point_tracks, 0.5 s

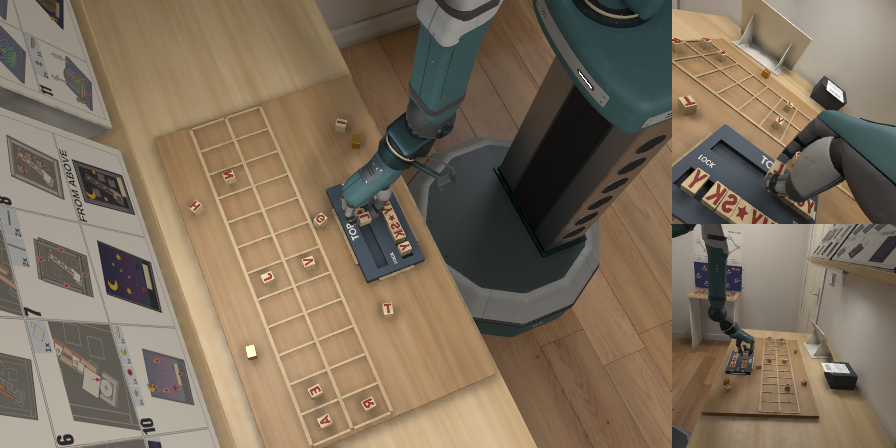R 50 -14 1239, 3 50 87, -93 34 -17, 6, tips 15 32 125, 15 63 126, 7 43 70. Base. Camera 1206, 2 -39 -92
0: (364.8, 176.7, 1.134)
1: (371.0, 212.4, 1.241)
2: (357.0, 217.6, 1.236)
3: (0.015, 0.032, 0.125)
4: (0.015, 0.063, 0.126)
5: (0.007, 0.043, 0.070)
base: (0.000, 0.000, 0.000)

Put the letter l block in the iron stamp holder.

0: (364.7, 178.6, 1.138)
1: (369.0, 214.0, 1.244)
2: (358.5, 218.0, 1.241)
3: (0.015, 0.036, 0.124)
4: (0.015, 0.060, 0.125)
5: (0.007, 0.043, 0.071)
